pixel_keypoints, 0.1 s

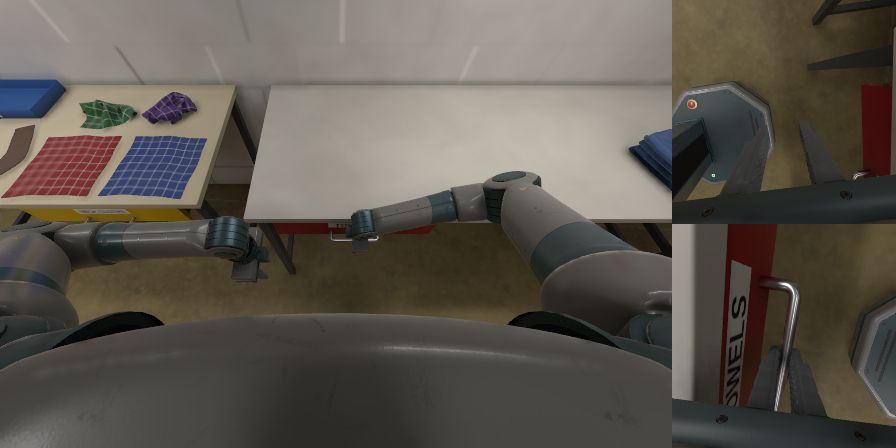R 75 63 909, -2 24 97, 1 97 -24, 14. L -214 132 703, 0 41 91, 0 -91 41, 39. Base. Head 0 62. Camera 1547, 0 -47 -88

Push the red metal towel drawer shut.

R522514500518513502518532498 L415548500 B500500500
